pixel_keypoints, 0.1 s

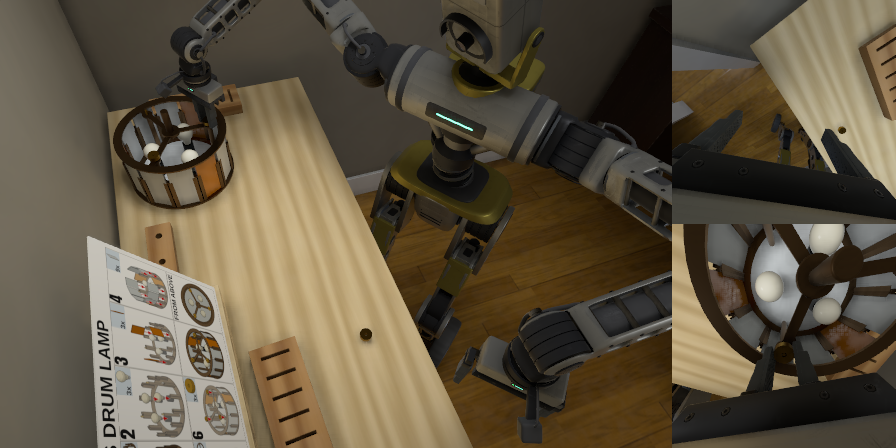R -323 -263 1170, -4 58 81, -81 -50 32, 26. L 248 261 719, -4 58 81, -89 -38 23, 110. Base. Camera 969, 4 -58 -81

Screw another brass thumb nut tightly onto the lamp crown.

R362284501380351499363335503 L687711500 B500500500
